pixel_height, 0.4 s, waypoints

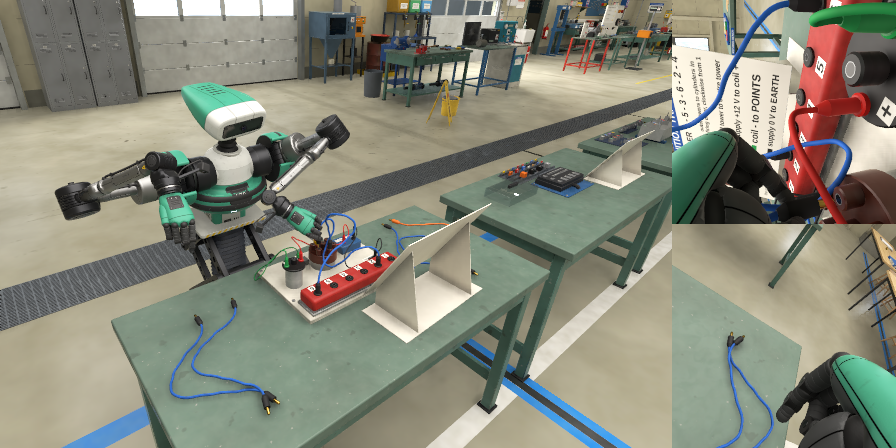R -364 597 948, 1 100 0, 52 -1 -85, 16, tips 15 25 124, 16 68 125, 6 44 74, -10 40 66, -21 39 60. L -35 758 1281, 57 68 46, -62 -1 78, 3, tips 16 -34 124, 16 -59 125, 7 -45 62, -10 -43 55, -22 -42 51. Base. Camera 917, 2 48 88, 100 -4 0

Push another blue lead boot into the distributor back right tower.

R188243320500500500499t500500500i500500500m500500500r500500500l500500500 L317237153501500500497t502480492i503519492m500500500r500500500l500500500
